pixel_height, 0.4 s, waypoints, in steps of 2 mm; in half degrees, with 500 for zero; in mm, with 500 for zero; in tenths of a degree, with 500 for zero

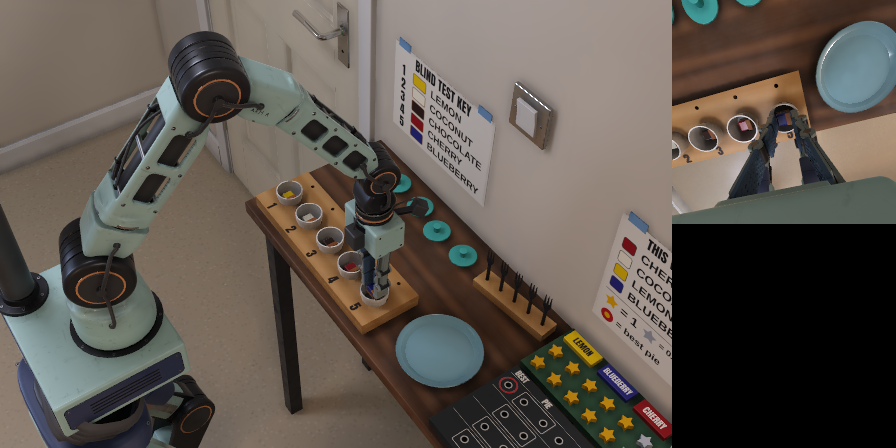R 44 1270 1014, 1 100 0, 54 -1 -84, 25. Base. Camera 2164, -1 74 67, 100 2 0

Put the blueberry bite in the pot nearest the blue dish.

R373280447500500500504 B501500500
